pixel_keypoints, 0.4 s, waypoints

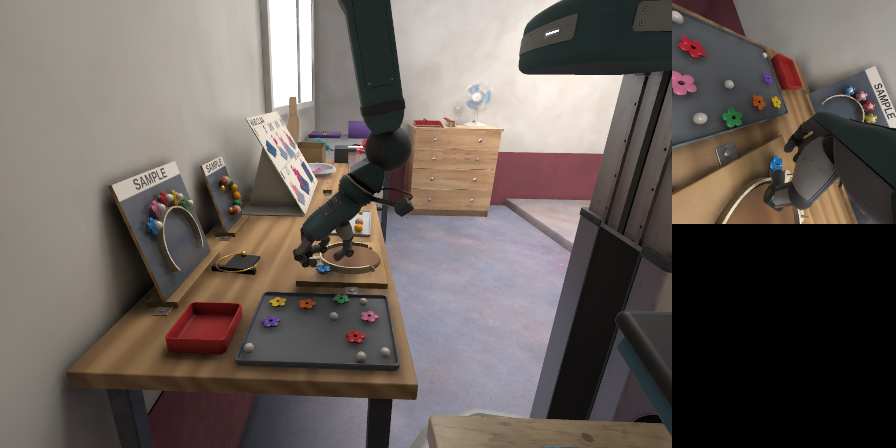R -21 73 667, -3 82 58, -93 19 -31, 18, tips 16 23 106, 17 69 108, 6 43 71. Base. Camera 327, 1 -94 -34

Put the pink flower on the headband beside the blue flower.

R534507300539606301522617293t501502500i500501499m500500503 B500500500
